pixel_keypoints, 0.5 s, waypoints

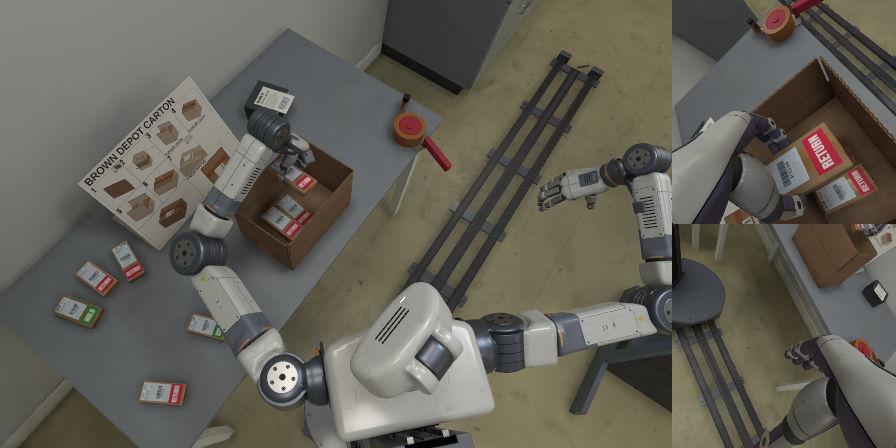R 602 -47 1123, 14 40 90, -99 0 16, 96, tips 15 -12 123, 21 106 124, 4 107 125, -12 107 122, -28 104 102. L -117 -139 1133, -22 60 77, -56 56 -61, 56, tips 15 -10 124, 23 -81 125, 6 -81 125, -10 -42 56, -22 -41 51. Base. Camera 1227, 3 -40 -92

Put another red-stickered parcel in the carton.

R745439499t500500500i500500501m500500500r500500500l499500500 L464412615452463612465446601t501484498i499508499m500507499r500500500l501501501 B500500500
